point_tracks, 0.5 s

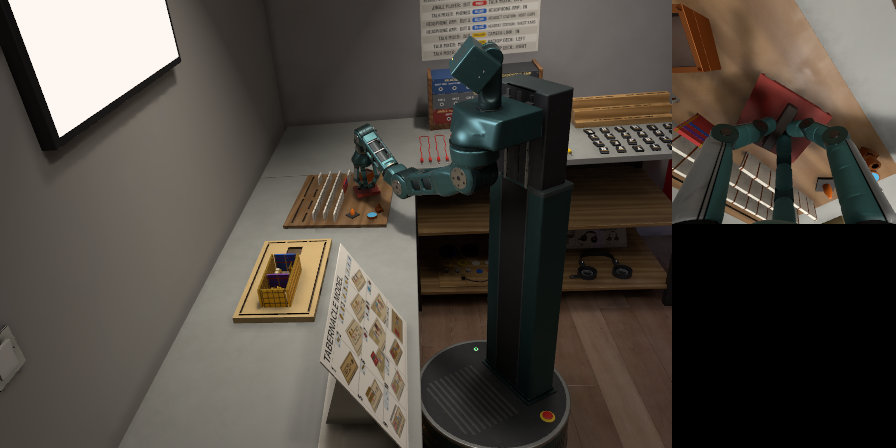R 119 -151 2178, 12 87 48, 16 46 -87, 12, tips 0 -20 153, 10 6 150, -10 6 151. Base. Camera 992, -11 -87 -48
0: (362.7, 155.4, 2.119)
1: (364.7, 182.3, 2.192)
2: (366.4, 185.7, 2.164)
3: (0.000, -0.020, 0.153)
4: (0.010, 0.006, 0.150)
5: (-0.010, 0.006, 0.151)
base: (0.000, 0.000, 0.000)

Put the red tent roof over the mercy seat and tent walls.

0: (362.4, 153.2, 2.115)
1: (364.7, 180.9, 2.182)
2: (365.8, 183.0, 2.164)
3: (0.000, -0.008, 0.147)
4: (0.006, 0.000, 0.147)
5: (-0.005, -0.002, 0.147)
